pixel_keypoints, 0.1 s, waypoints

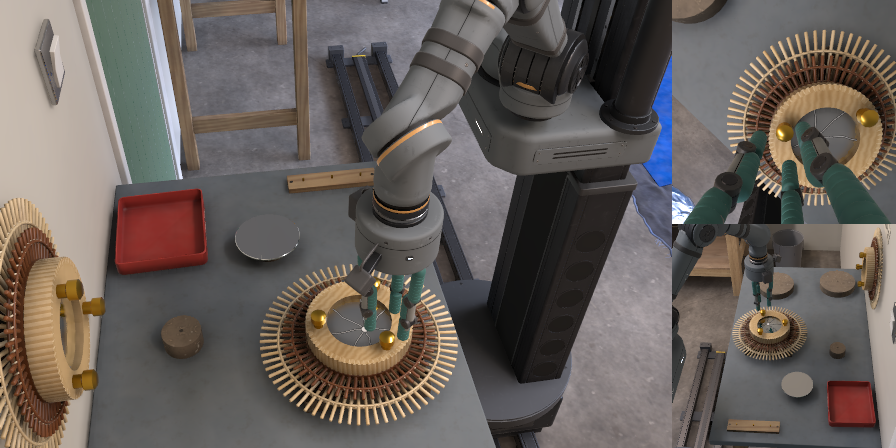R 71 125 943, -1 72 69, -98 12 -14, 36. Camera 886, 0 -72 -69

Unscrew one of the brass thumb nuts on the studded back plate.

R558545500573634500532643499
